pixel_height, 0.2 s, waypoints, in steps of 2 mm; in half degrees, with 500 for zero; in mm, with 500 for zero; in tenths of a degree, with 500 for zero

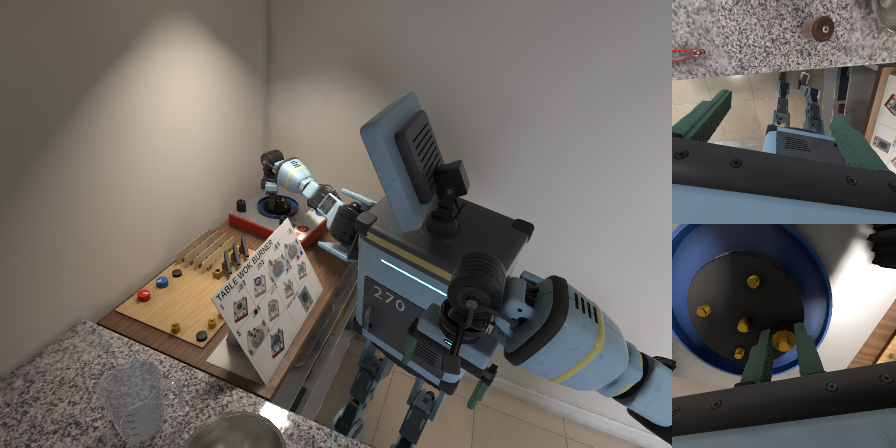R -192 836 1414, 0 100 0, 6 0 -100, 24. L 228 538 392, 0 100 0, -78 0 63, 110. Base. Camera 1825, 5 54 84, 99 -10 0

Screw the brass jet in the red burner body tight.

R271203495500500500514 L439376643500500500500 B500500500
